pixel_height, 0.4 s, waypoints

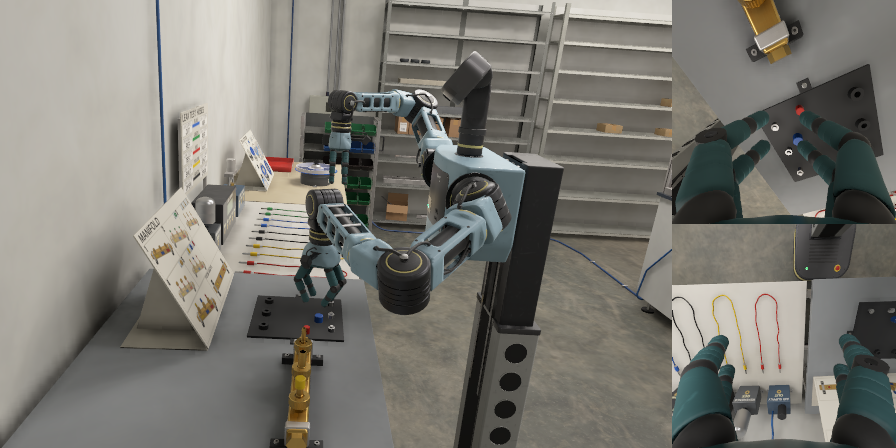R 28 340 1577, 0 100 0, 0 0 -100, 112, tips 19 -66 131, 19 66 131, -19 66 131, -19 -66 131. L -5 524 1103, 0 100 0, -91 0 40, 30, tips 19 24 131, 19 -23 131, -19 -23 131, -19 23 131. Base. Camera 639, 2 30 95, 100 -7 0

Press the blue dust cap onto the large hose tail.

R337174300500500500500 L318296069500452500501t500500500i500500500m500500500r500500500 B500500500
